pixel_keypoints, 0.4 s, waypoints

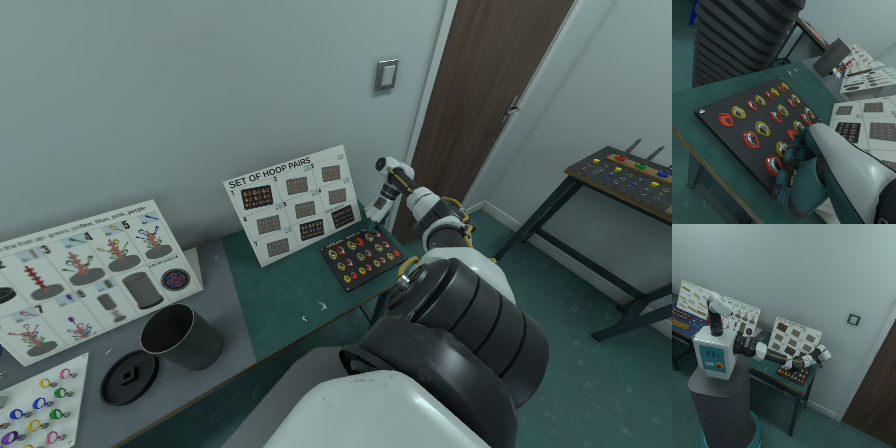R 150 24 846, 0 67 74, -73 50 -46, 5, tips 18 33 107, 18 62 108, 6 43 74, -10 40 66, -22 39 59. Base. Head -48 47. Camera 664, 0 -68 -74

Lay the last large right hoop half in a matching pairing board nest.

R520512353519544367516549371t500500500i500499500m500500500r500500500l500500500
